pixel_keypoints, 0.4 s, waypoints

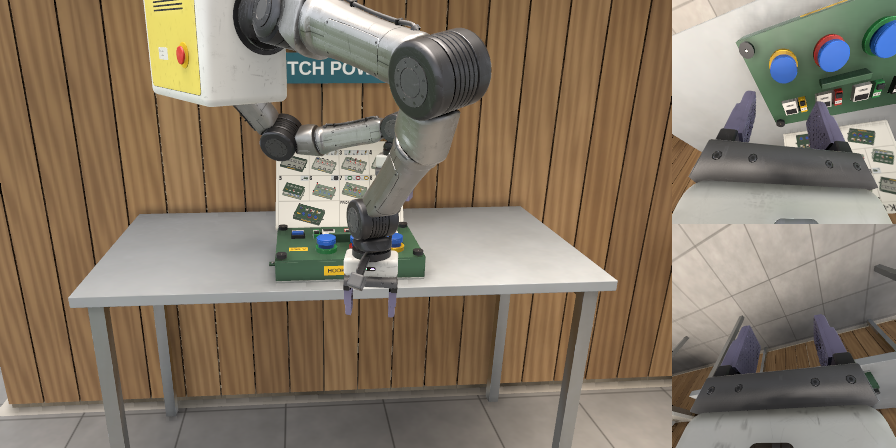R 64 152 1027, 0 95 33, -99 -4 11, 67. L 154 -79 1436, -1 95 32, -93 -13 36, 64. Base. Camera 614, 0 -94 -33

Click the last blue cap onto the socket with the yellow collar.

done
